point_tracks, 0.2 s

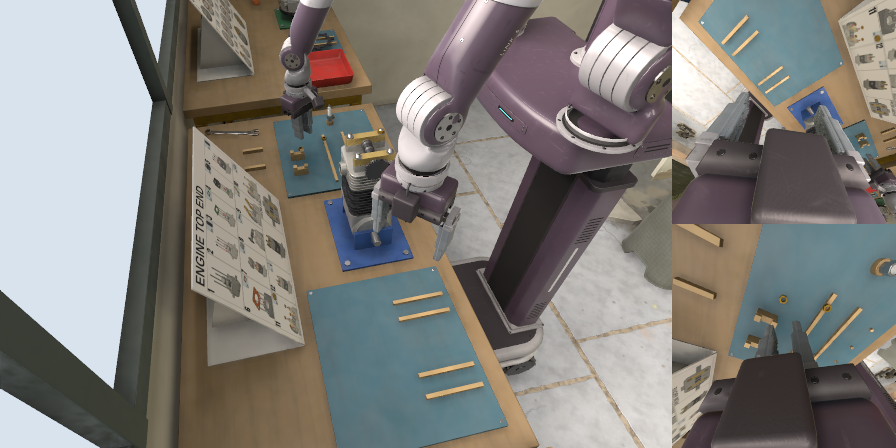R -92 -260 1176, 4 66 75, 66 -57 48, 24. L 115 18 655, 2 66 75, -83 -41 38, 94. Base. Camera 787, -2 -66 -75
0: (297.9, 91.6, 1.086)
1: (296.8, 133.8, 1.165)
2: (307.7, 126.5, 1.186)
10: (418.7, 176.9, 0.565)
11: (376.8, 219.4, 0.676)
12: (442.5, 250.1, 0.633)
base: (0.000, 0.000, 0.000)

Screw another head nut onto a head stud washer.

0: (294.6, 94.7, 1.110)
1: (294.2, 136.1, 1.189)
2: (303.2, 128.1, 1.212)
10: (418.7, 176.9, 0.565)
11: (376.9, 219.4, 0.676)
12: (442.6, 250.0, 0.633)
